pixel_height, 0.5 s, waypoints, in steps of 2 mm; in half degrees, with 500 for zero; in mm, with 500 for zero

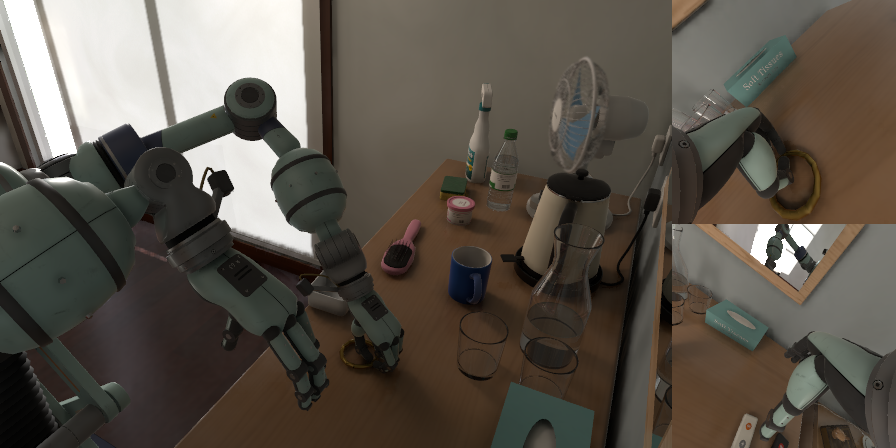R -73 415 399, 0 100 0, 87 0 -50, 96, tips 15 -12 123, 21 106 124, 4 106 125, -13 107 122. L 63 699 659, 2 100 1, -70 0 72, 0, tips 17 -35 106, 19 -55 108, 6 -43 74, -10 -40 66. Camera 1445, 0 52 85, 100 1 0

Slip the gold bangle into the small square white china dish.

R271359515 L374358380500500501501t501494497i501507497m500500495r500500495
